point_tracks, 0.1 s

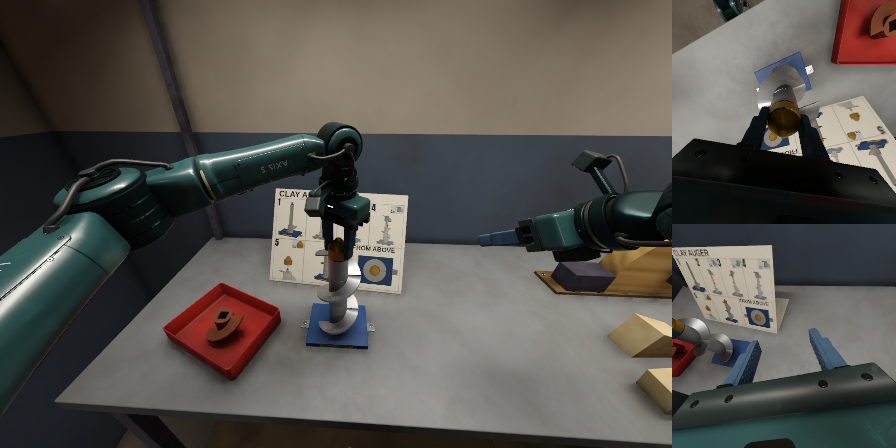R 305 24 408, -23 18 96, 96 -14 26, 68. L 5 51 466, 0 86 51, -78 -32 54, 41. Base. Camera 1410, 0 -87 -50
0: (589.3, 224.3, 0.293)
1: (483.7, 239.8, 0.397)
2: (520.5, 232.3, 0.419)
10: (337.6, 193.9, 0.406)
11: (326.4, 242.1, 0.483)
12: (349.2, 253.1, 0.450)
base: (0.000, 0.000, 0.000)

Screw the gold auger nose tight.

0: (589.5, 224.3, 0.293)
1: (483.9, 239.8, 0.397)
2: (520.7, 232.3, 0.419)
10: (338.2, 194.2, 0.405)
11: (327.7, 242.4, 0.481)
12: (347.8, 252.9, 0.451)
